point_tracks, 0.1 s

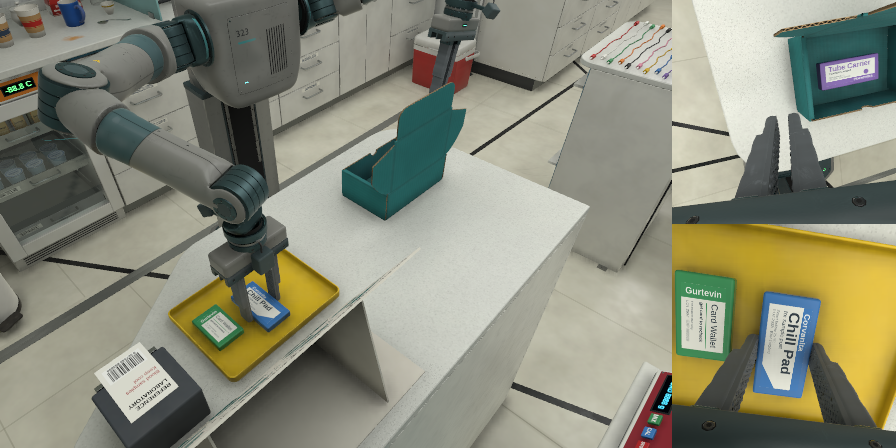R -140 147 883, 2 74 67, 69 -50 53, 54. L 245 -324 1147, -15 84 53, -69 29 -66, 11. Base. Camera 718, -2 -74 -67
0: (250.5, 257.7, 0.802)
1: (243.6, 314.4, 0.863)
2: (274.6, 290.9, 0.903)
10: (450.5, 36.5, 1.084)
11: (433.0, 89.2, 1.136)
12: (440.0, 87.8, 1.157)
base: (0.000, 0.000, 0.000)

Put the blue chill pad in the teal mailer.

0: (250.4, 256.1, 0.800)
1: (245.6, 311.5, 0.863)
2: (272.6, 291.2, 0.897)
10: (450.4, 36.6, 1.084)
11: (432.9, 89.2, 1.136)
12: (440.0, 87.9, 1.157)
